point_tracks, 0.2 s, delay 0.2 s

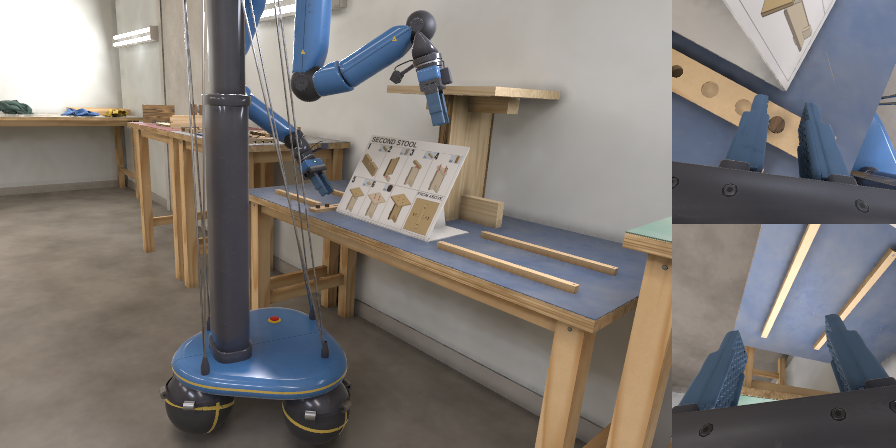R 255 -254 1170, 24 96 12, 35 -20 92, 67. L -34 -116 1688, 52 84 -13, -53 20 -82, 28. Base. Camera 1089, 4 -97 -26
0: (428.7, 69.7, 1.156)
1: (436.7, 118.9, 1.130)
2: (441.9, 118.8, 1.210)
10: (307.9, 162.0, 1.704)
11: (321.7, 191.0, 1.668)
12: (329.1, 189.1, 1.708)
base: (0.000, 0.000, 0.000)

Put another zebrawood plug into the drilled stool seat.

0: (429.2, 69.9, 1.156)
1: (437.2, 119.1, 1.130)
2: (442.4, 119.1, 1.210)
10: (308.8, 166.8, 1.708)
11: (322.5, 195.9, 1.672)
12: (329.9, 193.9, 1.711)
